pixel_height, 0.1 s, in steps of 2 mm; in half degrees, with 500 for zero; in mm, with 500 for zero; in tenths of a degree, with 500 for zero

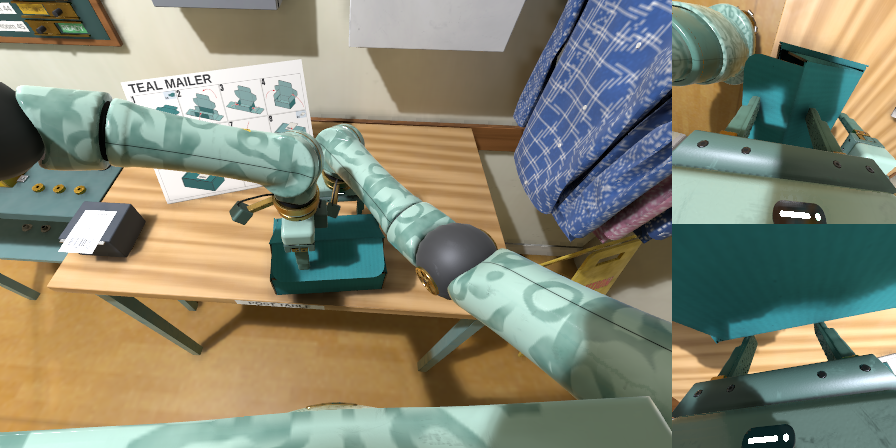R 9 580 446, 1 100 8, -100 2 -7, 80. L -60 492 298, 0 100 0, -6 0 100, 65. Base. Camera 1456, 0 82 58, 100 0 0

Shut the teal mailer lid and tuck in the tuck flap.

R339211438 L303246480519500501500 B500500500
